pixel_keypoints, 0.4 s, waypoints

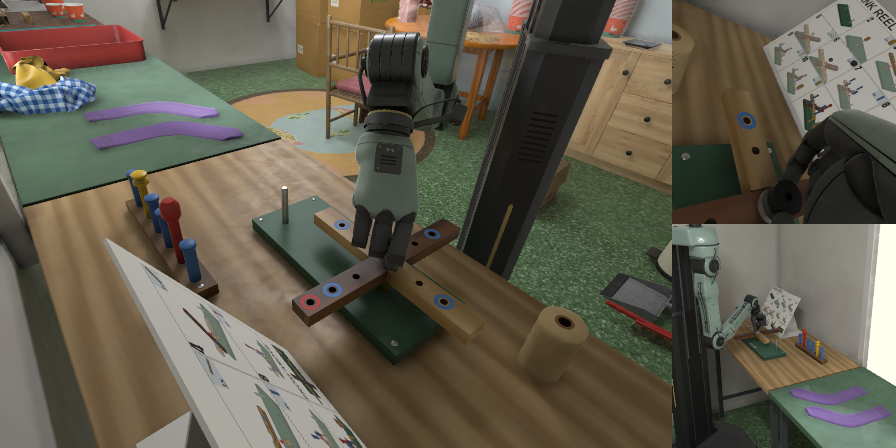R 70 41 559, -8 79 60, -10 60 -80, 12, tips 20 35 129, 26 79 131, 8 53 84, -14 50 75. Base. Camera 448, 5 -81 -59

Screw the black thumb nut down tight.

R563434499548528503548554495t503496499i498504499m500500500r500500500 B500500500
